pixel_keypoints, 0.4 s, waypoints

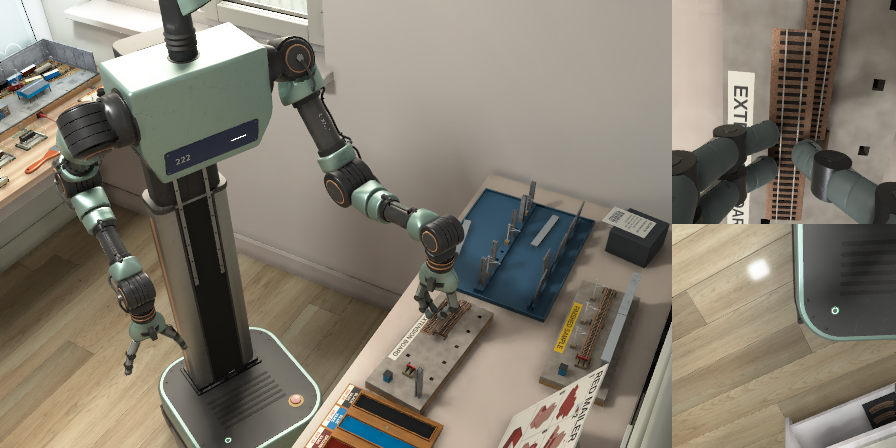R -459 336 1925, 3 77 64, 81 -39 43, 126, tips 0 -75 146, 12 74 147, -12 74 147. L 230 202 1741, 3 76 64, 83 34 -45, 7, tips 0 13 146, 12 -11 147, -12 -11 147. Base. Camera 2139, -4 -77 -64

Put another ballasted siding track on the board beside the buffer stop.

R311647500 L590614473593672474584668473t500486493i500512495m500512495 B500500500
